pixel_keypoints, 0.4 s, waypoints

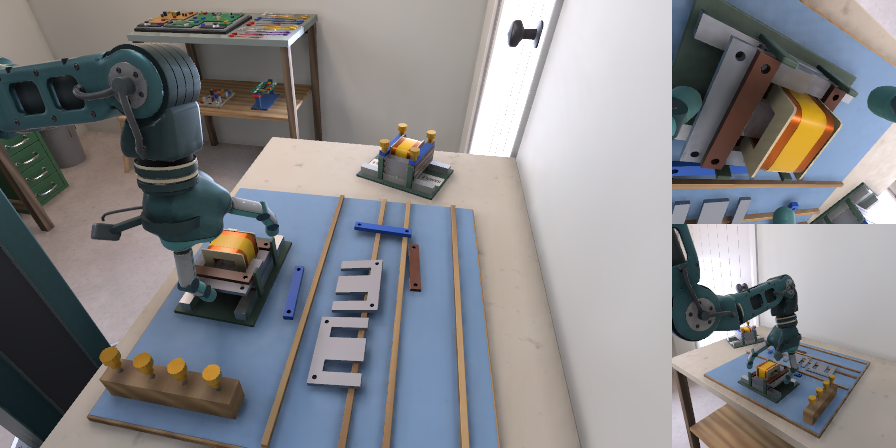R -156 30 543, 12 43 90, 20 -90 40, 120, tips 0 -68 153, 60 35 152, -59 34 153. Base. Camera 455, -3 -77 -64

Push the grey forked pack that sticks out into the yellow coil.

R356454535378588528408451528t500500500i500500500m499500500
